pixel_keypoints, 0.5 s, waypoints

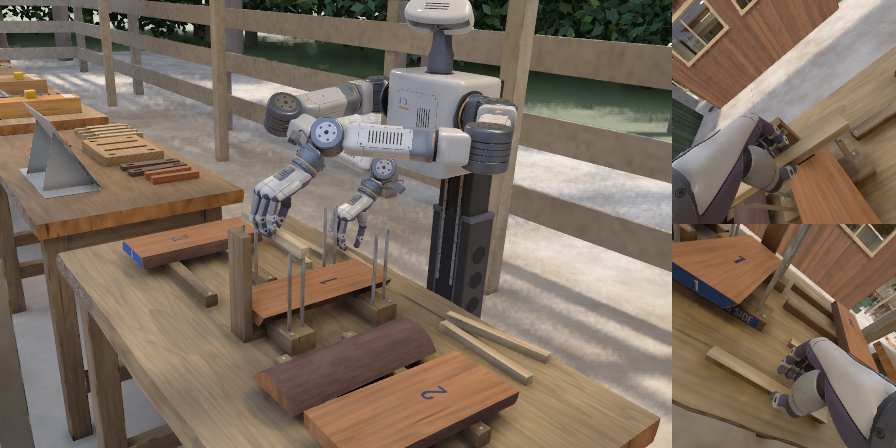R 39 55 1665, -5 96 28, -84 11 -52, 27, tips 15 26 125, 21 68 126, 4 68 126, -12 68 122, -27 71 109. L -140 7 1270, -15 93 34, 83 -7 56, 15, tips 15 -31 124, 21 -61 125, 4 -61 124, -13 -60 122, -28 -59 109. Base. Camera 688, 3 -93 -35

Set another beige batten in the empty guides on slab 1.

R515474504520535505504539503t500500500i500500500m500500499r500500500l500500500 L438453516436533513427534519t498486496i500508498m500504498r501503499l500501500
